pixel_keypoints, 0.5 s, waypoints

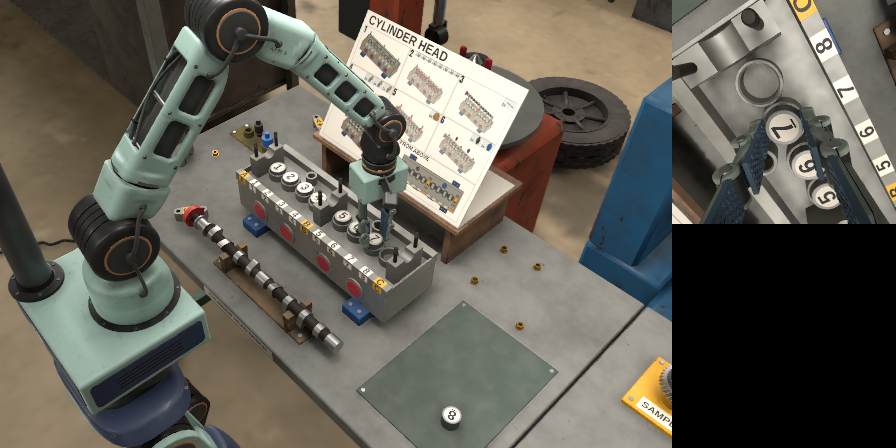R 78 20 1336, 0 71 71, -89 33 -33, 34. Base. Camera 1120, 0 -70 -71

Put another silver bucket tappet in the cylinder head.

R540449502542512497533517506 B500500500
